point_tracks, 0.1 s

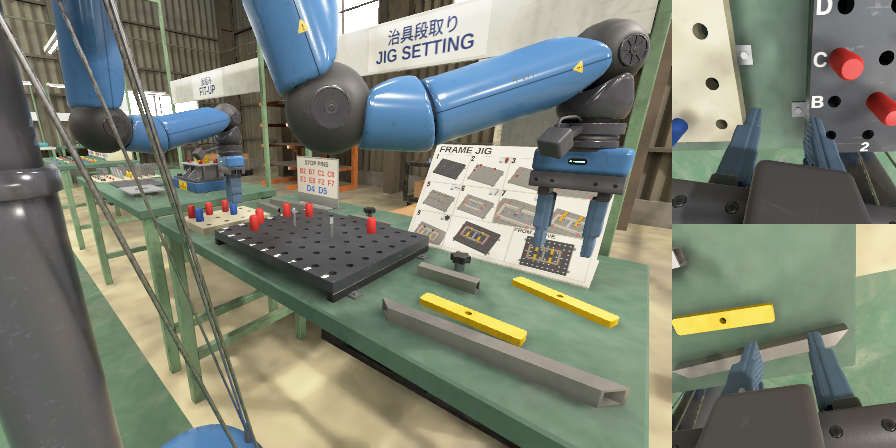R 306 23 424, 0 96 29, 72 20 -66, 42. L -301 -78 930, 1 96 28, 56 23 -79, 40. Base. Camera 306, 0 -96 -29
0: (582.0, 148.9, 0.390)
1: (535.7, 235.2, 0.445)
2: (591.4, 246.1, 0.403)
10: (229.0, 155.2, 0.896)
11: (236.4, 198.4, 0.906)
12: (230.2, 195.1, 0.954)
base: (0.000, 0.000, 0.000)

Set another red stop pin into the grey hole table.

0: (581.9, 149.0, 0.390)
1: (535.5, 235.2, 0.445)
2: (591.5, 246.1, 0.403)
10: (219.9, 154.1, 0.941)
11: (226.8, 195.3, 0.952)
12: (221.3, 192.1, 0.999)
